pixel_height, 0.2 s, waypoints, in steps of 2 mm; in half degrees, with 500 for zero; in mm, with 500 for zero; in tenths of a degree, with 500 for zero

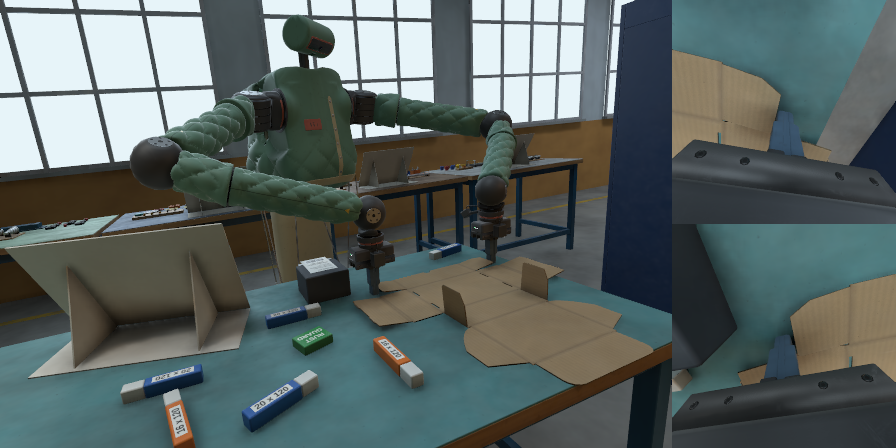R 64 388 885, 0 100 0, 93 0 37, 0. L 435 388 1033, 0 100 0, 93 0 37, 0. Base. Camera 1203, -2 22 97, 100 10 0

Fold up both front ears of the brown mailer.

R377285411500500499501 L487256411500500500500 B500500500
